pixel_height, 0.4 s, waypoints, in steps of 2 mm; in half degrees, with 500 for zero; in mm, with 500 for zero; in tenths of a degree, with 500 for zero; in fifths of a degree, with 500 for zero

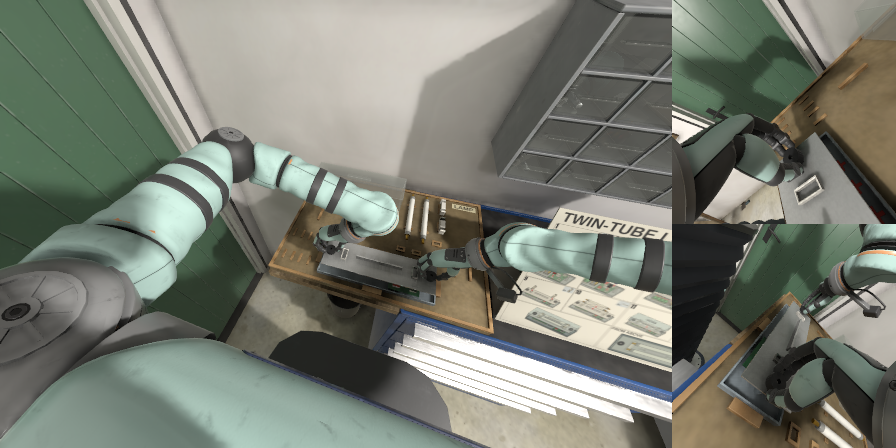R 235 512 236, 0 100 0, -92 0 39, 21, tips 12 22 104, 21 56 105, 5 55 105. L -13 510 312, 0 100 0, 98 0 -19, 20, tips 15 -23 105, 21 -55 106, 5 -57 106. Base. Head 18 52. Camera 1559, 0 79 61, 100 0 0

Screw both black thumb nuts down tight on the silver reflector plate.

R431274523500424500512t501495500i500506500m500507500 L331248524501421500512t499506500i499493500m500495500 B500501500 E500500
